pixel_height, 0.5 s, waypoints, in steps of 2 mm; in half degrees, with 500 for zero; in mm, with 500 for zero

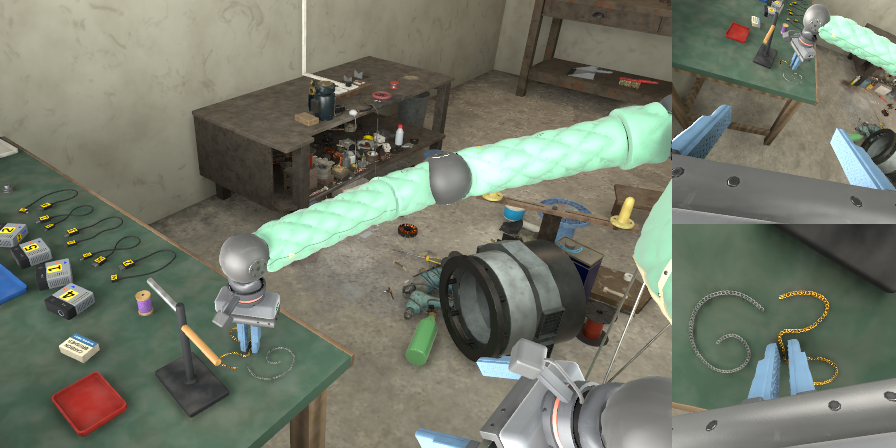R -142 773 784, -1 100 0, -99 -1 15, 11. L 152 477 405, -56 56 61, 67 -12 73, 110. Camera 1585, 2 53 85, 100 -3 0

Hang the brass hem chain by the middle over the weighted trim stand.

R249344405500500500489 L460400554500500500500
